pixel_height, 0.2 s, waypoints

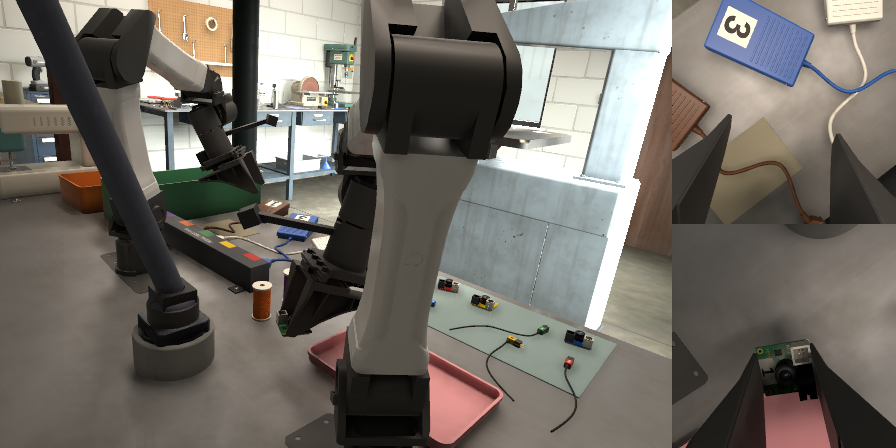R -37 299 514, -27 96 -11, -34 1 94, 37. L -158 245 1003, 45 89 2, -2 3 -100, 75. Camera 367, 2 31 95, 100 -8 0

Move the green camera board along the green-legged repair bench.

R313302077500500500490 L256183122
